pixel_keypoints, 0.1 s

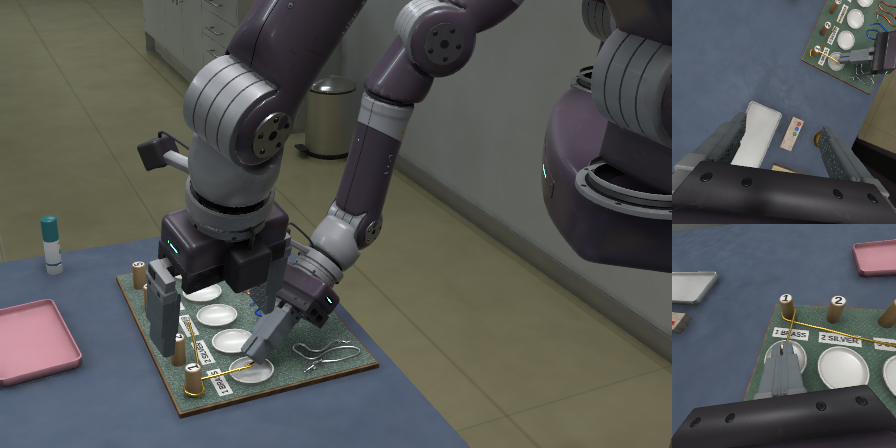R -106 167 1076, -59 77 -26, -70 -32 64, 2. L -110 83 735, -18 74 65, 78 -30 55, 94. Camera 645, 3 -90 -43

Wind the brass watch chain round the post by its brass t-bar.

R475590504426700505417692503 L391488500430602500322670500
